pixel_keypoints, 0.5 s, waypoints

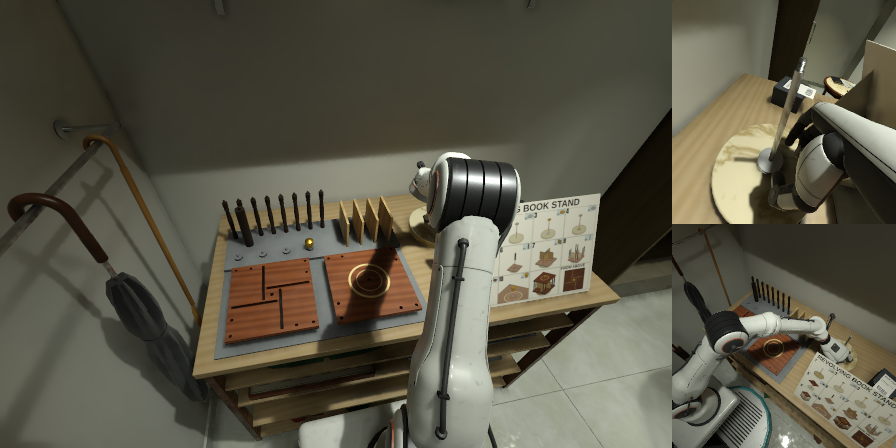R 385 -13 1028, -1 45 89, 100 -3 2, 33, tips 22 29 160, 22 104 162, 9 62 105, -14 57 90, -31 56 82. Base. Camera 1568, 0 -74 -67

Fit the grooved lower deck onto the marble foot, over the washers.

R594470437581514413590507428t500500500i500500500m500500501r500500503l501499502 B500500500
